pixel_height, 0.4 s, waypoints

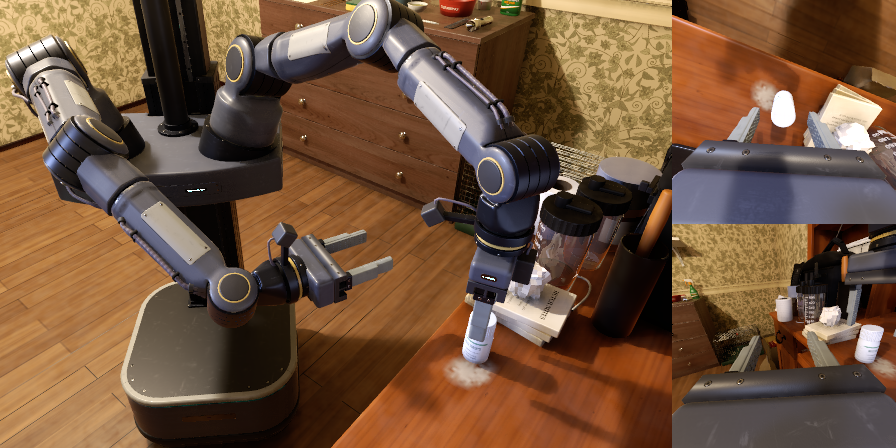R 55 492 622, 88 0 47, 47 0 -88, 66. L 204 506 504, 0 100 0, 43 0 91, 69. Camera 591, 0 58 82, 100 0 0

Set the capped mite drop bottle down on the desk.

R370250099 L474267145500500500511
